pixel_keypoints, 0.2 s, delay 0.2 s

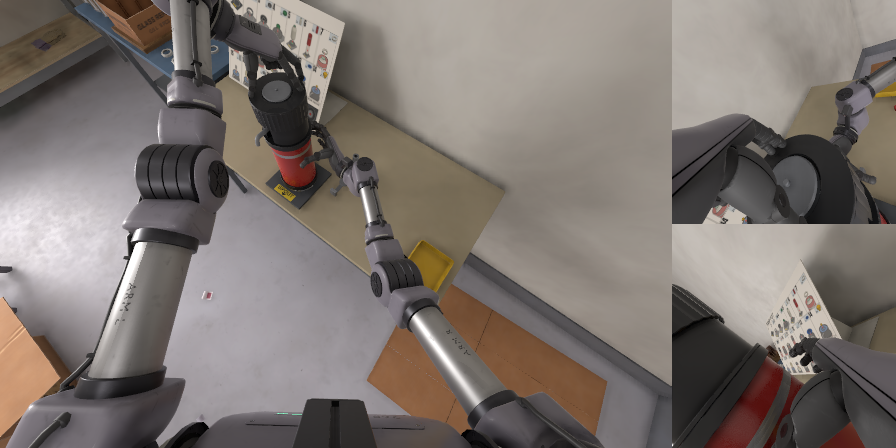R -101 -254 717, -99 -13 5, 14 -93 34, 96, tips 15 -32 111, 28 126 111, 5 126 112, -18 126 108, -44 120 88. L -146 -326 537, 3 34 94, -97 23 -5, 96, tips 15 11 123, 26 -105 125, 5 -107 125, -11 -40 66, -27 -38 60. Base. Camera 789, 0 -35 -94

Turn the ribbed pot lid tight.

R505388500464404500471360500t500499499i500500500m500500501r500500500l500500500 L421205485416300487461285491t497499501i500500500m500502501r500500500l500500499 B500500500
